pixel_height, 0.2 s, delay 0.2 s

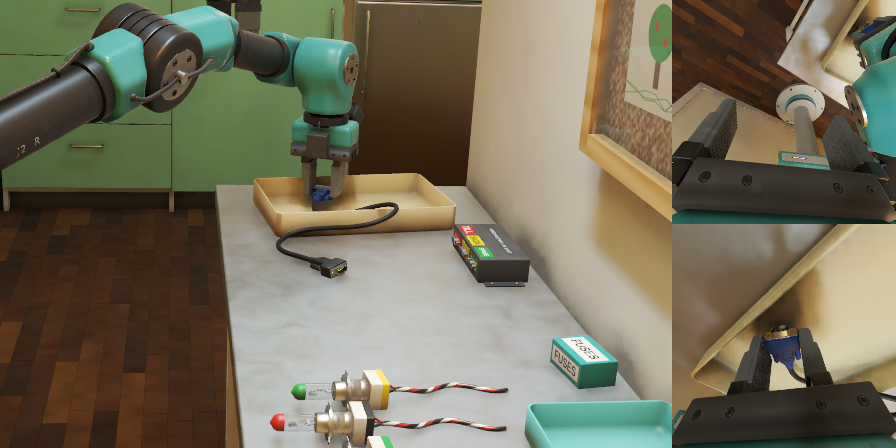R 3 507 1687, 0 100 0, 96 0 -27, 33. L -151 287 1788, 0 100 0, 49 0 -87, 94. Camera 545, 1 32 95, 100 -5 0

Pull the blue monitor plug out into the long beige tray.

R320192026500500500468 L232030258
